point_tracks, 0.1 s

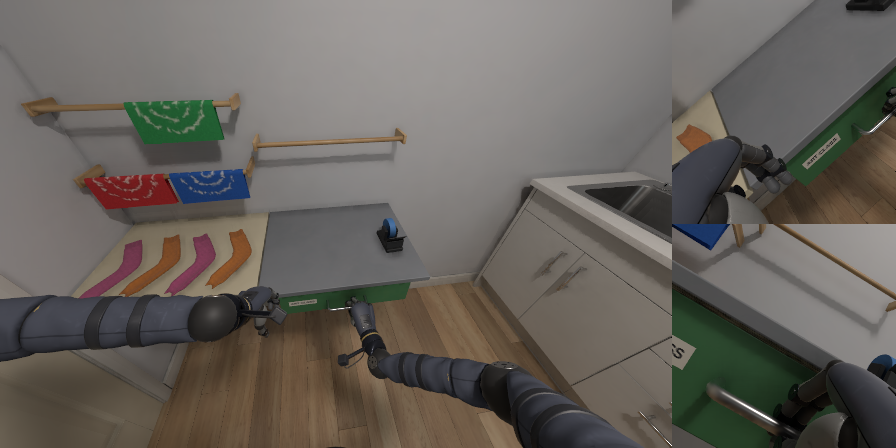R 49 303 816, -27 8 96, -9 -99 6, 0, tips 14 43 123, 22 53 124, 5 50 122, -10 43 56, -22 41 51. L -170 241 573, 8 78 62, -4 63 -78, 56, tips 15 -11 125, 23 -82 126, 6 -82 125, -10 -40 66, -21 -39 59. Base. Head 0 39. Camera 1456, 0 -78 -63
0: (360.8, 316.8, 0.701)
1: (348.6, 308.9, 0.815)
2: (348.1, 303.4, 0.817)
3: (0.014, 0.043, 0.123)
4: (0.022, 0.053, 0.124)
5: (0.005, 0.050, 0.122)
6: (-0.010, 0.043, 0.056)
7: (-0.022, 0.041, 0.051)
10: (254.6, 289.3, 0.499)
11: (264.4, 332.3, 0.543)
12: (272.6, 303.7, 0.603)
13: (0.015, -0.011, 0.125)
14: (0.023, -0.082, 0.126)
15: (0.006, -0.082, 0.125)
16: (-0.010, -0.040, 0.066)
17: (-0.021, -0.039, 0.059)
base: (0.000, 0.000, 0.000)
head: (-0.001, 0.681)

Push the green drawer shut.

0: (360.7, 314.9, 0.701)
1: (348.6, 307.3, 0.816)
2: (348.1, 301.7, 0.817)
3: (0.016, 0.064, 0.113)
4: (0.021, 0.047, 0.121)
5: (0.005, 0.045, 0.119)
6: (-0.010, 0.044, 0.056)
10: (254.5, 289.5, 0.498)
11: (264.3, 332.4, 0.543)
12: (272.5, 303.8, 0.603)
13: (0.015, -0.011, 0.124)
14: (0.023, -0.083, 0.126)
15: (0.006, -0.083, 0.125)
16: (-0.010, -0.040, 0.065)
17: (-0.022, -0.039, 0.059)
